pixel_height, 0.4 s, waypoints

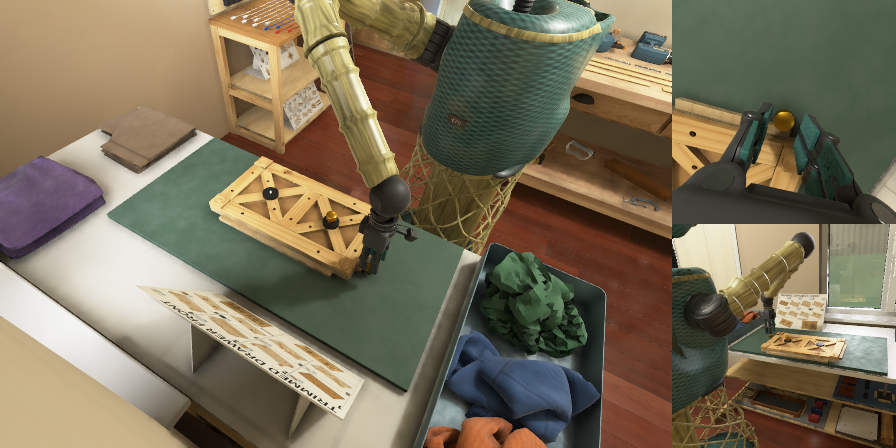R 148 742 520, 0 100 0, -49 0 -87, 39. Base. Camera 825, 5 76 65, 100 -7 0

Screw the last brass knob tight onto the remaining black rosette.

R370265048500500500500 B500500500
